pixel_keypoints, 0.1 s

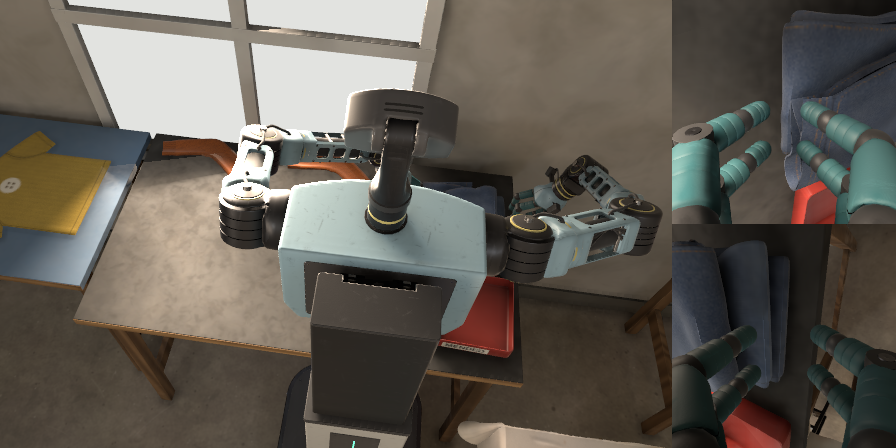R 499 -21 1515, -47 46 75, 87 37 32, 41, tips 19 -28 131, 19 28 131, -19 28 131, -19 -28 131. L 194 -58 1524, 43 56 70, 89 -16 -42, 23, tips 19 20 131, 19 -19 131, -19 -19 130, -19 19 131. Base. Camera 2048, 2 -57 -82

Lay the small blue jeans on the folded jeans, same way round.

R717454500674480499693494501t500497500i500503500m500503500r500497500 L554425499576464501564468498t500499500i500500500m500499500r500499499 B500500500
